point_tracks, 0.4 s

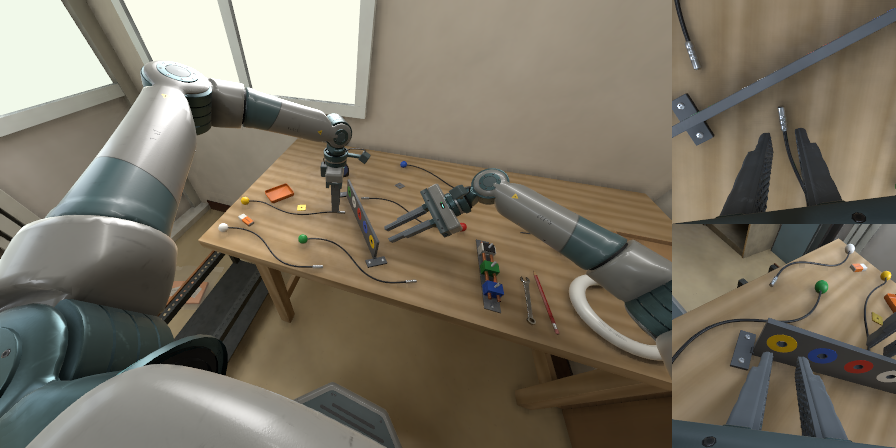R 159 26 641, -78 44 45, -22 -86 46, 26. L -1 -67 779, 0 69 72, -9 72 -69, 26. Camera 557, 0 -69 -72
0: (431.5, 213.0, 0.588)
1: (393.4, 239.3, 0.631)
2: (388.0, 225.2, 0.652)
10: (334.9, 174.6, 0.692)
11: (334.2, 208.3, 0.763)
12: (335.4, 199.6, 0.795)

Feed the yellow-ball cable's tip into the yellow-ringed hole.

0: (431.4, 213.0, 0.588)
1: (393.3, 239.3, 0.631)
2: (388.0, 225.2, 0.652)
10: (334.8, 181.5, 0.709)
11: (334.1, 213.8, 0.780)
12: (335.4, 205.0, 0.811)
